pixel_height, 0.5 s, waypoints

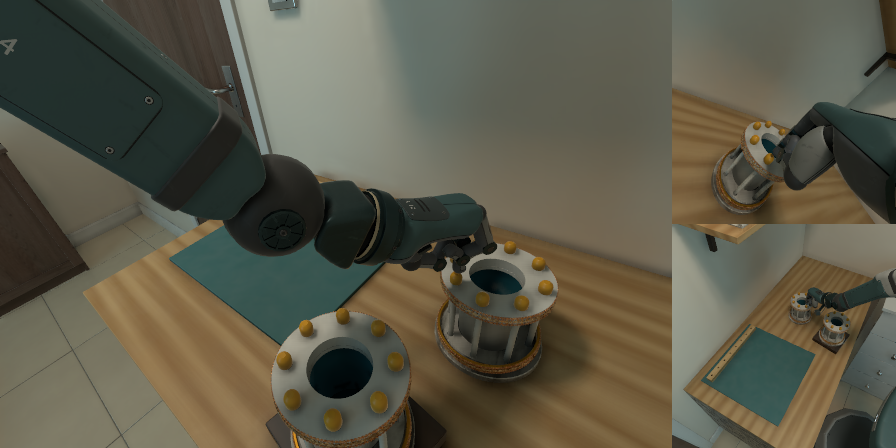R 105 276 291, 33 93 17, 91 -36 21, 0, tips 21 44 80, 17 47 124, 6 44 74. Base. Camera 425, -7 57 82, 99 13 0

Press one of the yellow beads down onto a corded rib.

R456272138500499500500t500500500i500500500m500500501 B500500500
